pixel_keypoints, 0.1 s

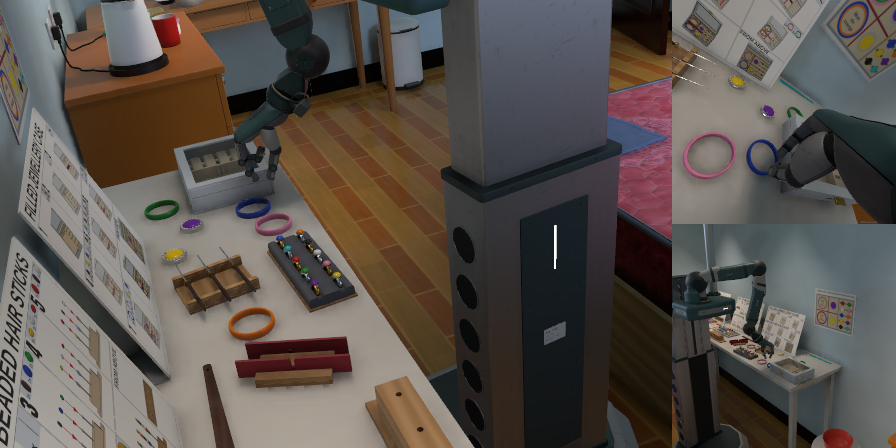R -137 -92 1360, 12 87 47, -99 7 13, 6, tips 15 32 125, 16 62 125, 7 44 74. Base. Camera 615, -14 -87 -47

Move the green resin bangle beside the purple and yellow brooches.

R411334501431424500415426501t500500500i499500501m500500500
